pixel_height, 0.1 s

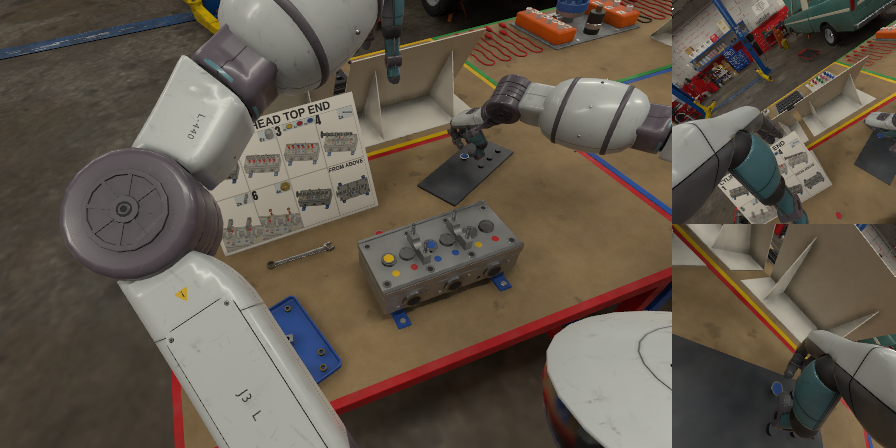R 315 720 915, 15 99 6, -45 1 89, 13, tips 24 34 133, 26 82 135, 9 54 93. L 44 314 688, 0 100 0, 33 0 -95, 119, tips 22 14 152, 30 -130 154, 6 -130 154. Base. Camera 752, -7 73 68, 100 9 0

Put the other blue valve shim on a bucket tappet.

R466150032501500501499t500500500i499500500m500500500 L376055438 B500500500
